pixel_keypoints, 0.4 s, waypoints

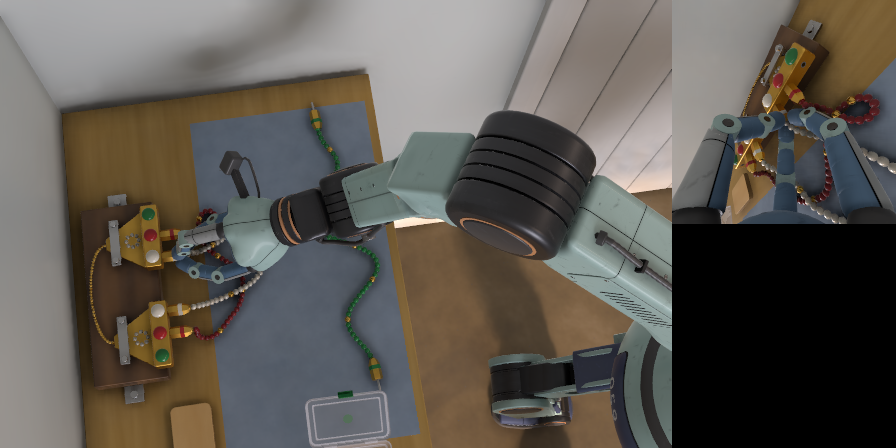R -192 38 1307, -86 26 44, 49 20 85, 3, tips 0 -7 141, 8 8 147, -6 7 147. Base. Camera 1299, 1 -30 -96

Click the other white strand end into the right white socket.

R427507504331537487366552519t500528479i457473448m543472446 B501500501
